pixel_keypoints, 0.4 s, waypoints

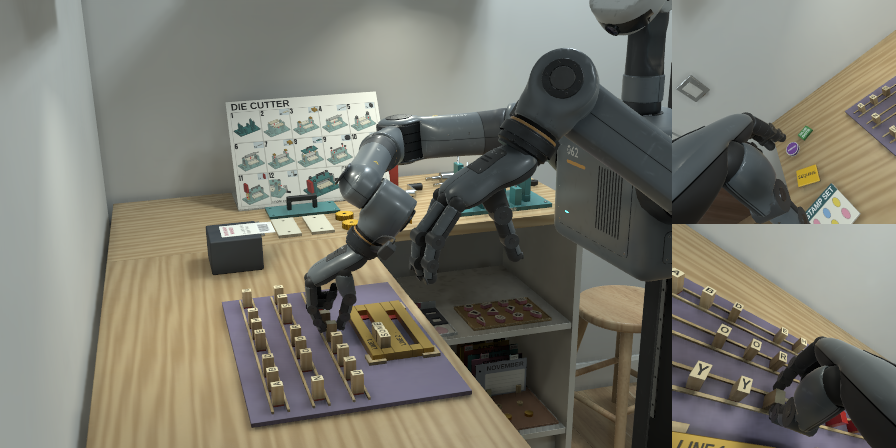R -10 165 1397, 4 95 31, -100 1 9, 5, tips 16 30 124, 25 60 125, 6 44 75, -13 40 66. L 153 39 960, 4 95 31, 96 -11 24, 96, tips 17 13 122, 29 -106 123, 6 -107 125, -18 -107 121. Camera 1449, -4 -95 -31

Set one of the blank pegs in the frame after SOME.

R490542499499642500488642499t501507498i499494498m500500496r500500496 L631399500
